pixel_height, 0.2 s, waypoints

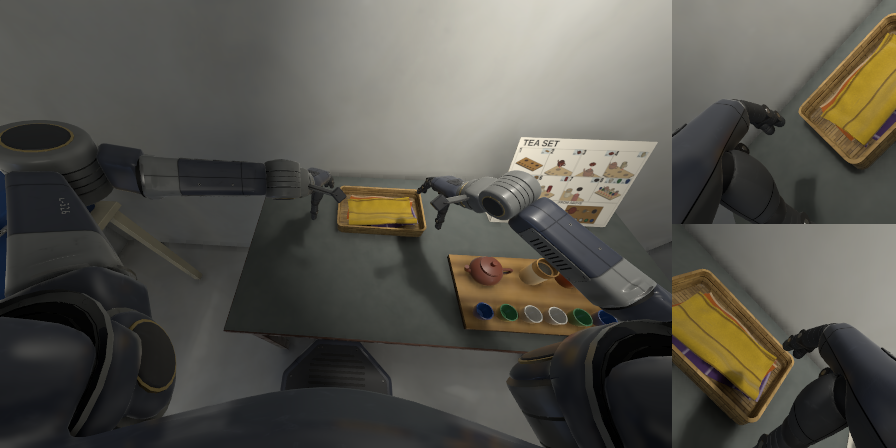R 264 494 390, -2 100 10, -18 -10 98, 96, tips 15 -13 123, 24 106 124, 6 106 125, -10 40 66, -22 39 60. L -41 499 422, 3 100 9, -34 9 -94, 96, tips 15 12 123, 24 -106 124, 6 -106 125, -10 -40 66, -21 -39 60. Base. Head 3 56. Camera 705, 0 83 56, 100 0 0

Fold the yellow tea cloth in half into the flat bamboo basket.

R436226237502499500500t500500500i500500500m500501500r500500500l501500500 L293215230506505497500t500500500i500500500m500499500r500500499l501500500 B500500500 E497500
